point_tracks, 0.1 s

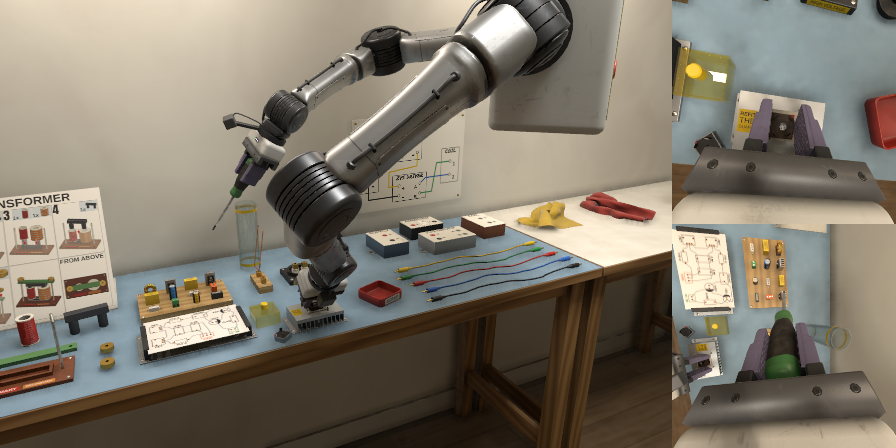R -205 -113 1185, -56 78 29, -47 -58 67, 29. L -50 162 1142, -25 51 82, 92 -15 37, 28. Base. Camera 1398, -2 -95 -32
0: (273.2, 130.7, 1.151)
1: (249.7, 179.4, 1.169)
2: (242.3, 168.5, 1.202)
10: (325.4, 272.2, 1.044)
11: (322.5, 293.7, 1.151)
12: (302.5, 298.0, 1.133)
base: (0.000, 0.000, 0.000)

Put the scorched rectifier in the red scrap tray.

0: (273.2, 130.6, 1.151)
1: (247.5, 176.0, 1.179)
2: (244.4, 171.6, 1.192)
10: (325.4, 270.4, 1.042)
11: (316.8, 293.3, 1.144)
12: (308.2, 295.1, 1.137)
base: (0.000, 0.000, 0.001)
